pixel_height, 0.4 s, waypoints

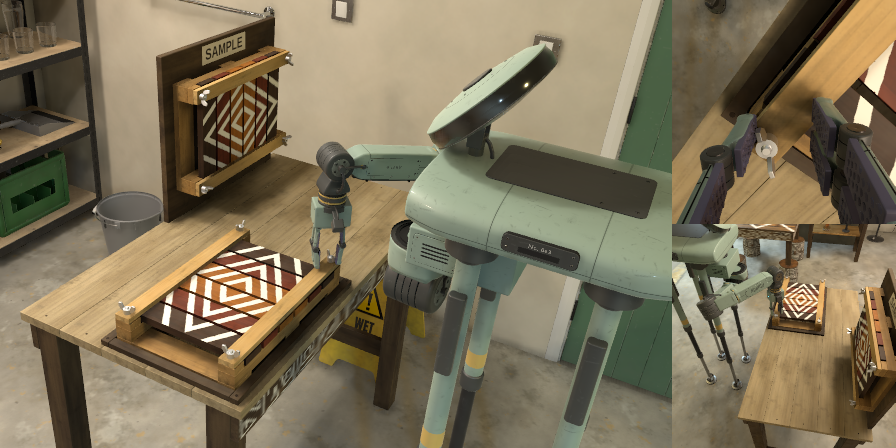R 46 907 1445, 0 100 1, -98 0 -20, 40. Base. Camera 1006, 4 49 87, 100 -7 0

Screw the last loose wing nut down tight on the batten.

R331254097499500500500 B500500500
